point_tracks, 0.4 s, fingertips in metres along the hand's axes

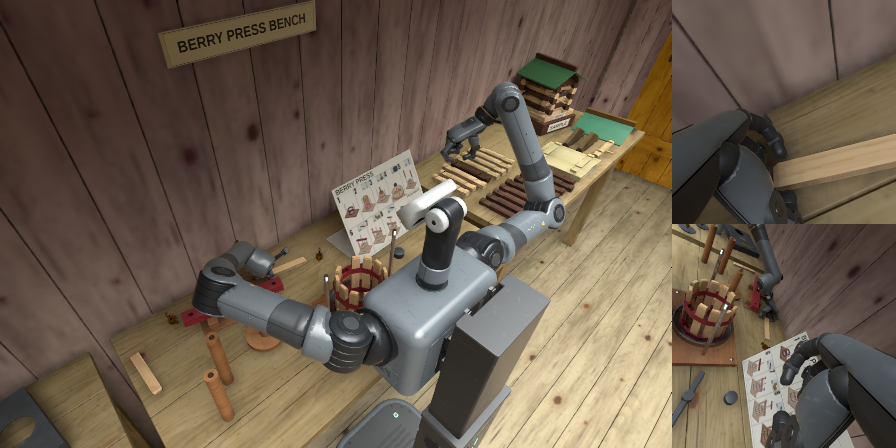R 372 -196 1218, 1 75 66, -100 4 -3, 16, tips 17 24 107, 26 69 109, 6 44 75, -13 41 67. L -244 185 1402, 23 63 74, 70 42 -58, 21, tips 17 -20 108, 26 -72 109, 6 -44 75, -13 -40 67. Base. Camera 1057, -1 -75 -66
0: (464.0, 123.6, 1.138)
1: (461.7, 159.2, 1.218)
2: (450.2, 159.6, 1.217)
3 thumb: (0.017, 0.024, 0.107)
4 index: (0.026, 0.069, 0.109)
5 middle: (0.006, 0.044, 0.075)
6 ring: (-0.013, 0.041, 0.067)
10: (253.2, 255.9, 1.313)
11: (269.7, 278.1, 1.390)
12: (262.7, 272.3, 1.413)
13 thumb: (0.017, -0.020, 0.108)
14 index: (0.026, -0.072, 0.109)
15 middle: (0.006, -0.044, 0.075)
16 ring: (-0.013, -0.040, 0.067)
base: (0.000, 0.000, 0.000)

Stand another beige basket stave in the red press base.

0: (464.0, 123.7, 1.138)
1: (461.8, 159.2, 1.218)
2: (450.2, 159.6, 1.217)
4 index: (0.026, 0.068, 0.109)
6 ring: (-0.013, 0.041, 0.066)
10: (253.4, 256.4, 1.314)
11: (269.4, 278.2, 1.393)
12: (263.1, 273.0, 1.414)
13 thumb: (0.017, -0.024, 0.108)
14 index: (0.026, -0.069, 0.109)
15 middle: (0.006, -0.044, 0.074)
